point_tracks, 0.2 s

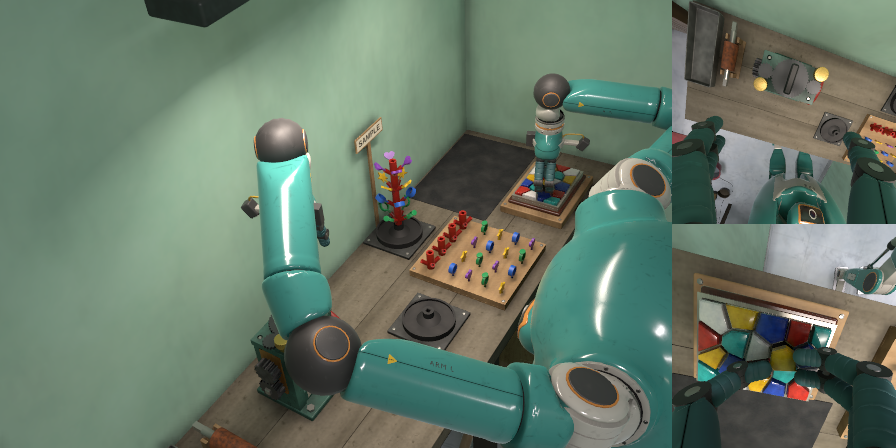R 468 -89 1641, 13 77 63, -32 63 -71, 21, tips 0 -21 130, 12 17 131, -12 17 131. L -45 71 1148, 13 77 63, 34 -63 70, 126, tips 0 75 145, 12 -74 147, -12 -74 147. Base. Camera 1080, -13 -77 -63
0: (547.7, 137.8, 1.565)
1: (545.8, 177.6, 1.655)
2: (543.7, 188.4, 1.626)
3: (0.000, -0.021, 0.130)
4: (0.012, 0.017, 0.131)
5: (-0.012, 0.017, 0.131)
10: (293.9, 208.8, 1.073)
11: (322.7, 238.3, 1.199)
12: (288.8, 301.6, 1.097)
13: (0.000, 0.075, 0.145)
14: (0.012, -0.074, 0.147)
15: (-0.012, -0.074, 0.147)
base: (0.000, 0.000, 0.000)

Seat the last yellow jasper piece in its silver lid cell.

0: (547.3, 140.5, 1.570)
1: (545.0, 182.0, 1.655)
2: (543.7, 188.9, 1.636)
3: (0.000, -0.015, 0.127)
4: (0.012, 0.012, 0.129)
5: (-0.012, 0.012, 0.129)
10: (293.9, 208.8, 1.073)
11: (322.8, 238.3, 1.200)
12: (288.8, 301.5, 1.097)
